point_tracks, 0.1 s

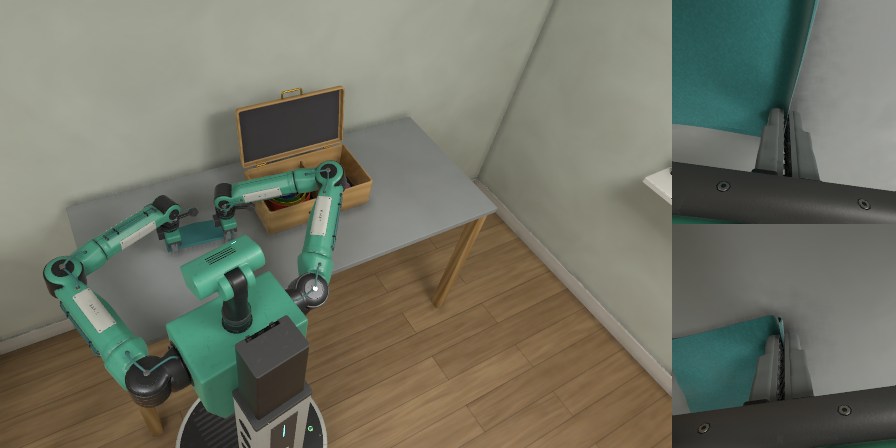R -406 42 1882, -11 66 74, 42 71 -57, 3. L -582 85 1815, -10 65 75, 42 71 -56, 3. Base. Camera 2293, 11 -66 -75
0: (224.8, 212.6, 1.793)
1: (225.5, 232.1, 1.889)
2: (227.3, 236.5, 1.876)
10: (168.7, 225.0, 1.725)
11: (174.3, 249.0, 1.809)
12: (172.8, 244.4, 1.821)
base: (0.000, 0.000, 0.000)

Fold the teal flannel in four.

0: (225.2, 213.1, 1.790)
1: (225.3, 231.0, 1.890)
2: (228.4, 238.5, 1.868)
10: (168.9, 225.6, 1.721)
11: (175.1, 251.5, 1.800)
12: (172.4, 243.1, 1.823)
